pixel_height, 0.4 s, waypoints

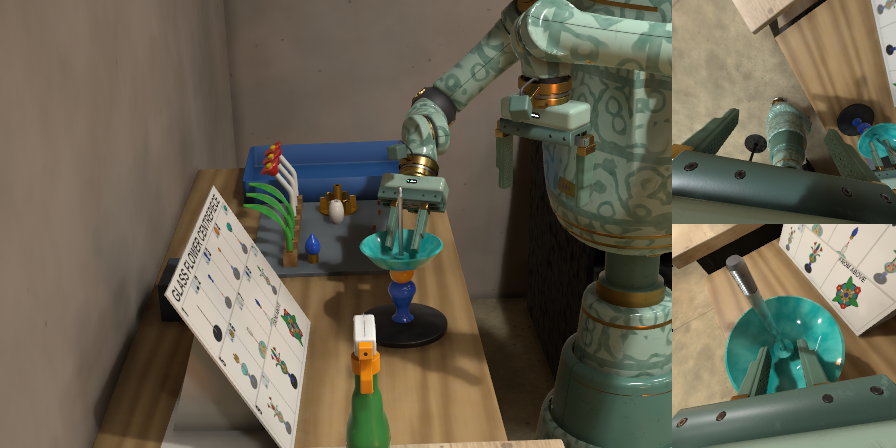R 85 694 1647, -24 70 -67, -94 0 34, 35. L 257 487 1330, 1 100 0, -71 0 70, 110. Base. Camera 847, -2 37 93, 100 4 0

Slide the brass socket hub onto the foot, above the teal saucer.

R393204190500521500500 L542186361500500500500 B500500500
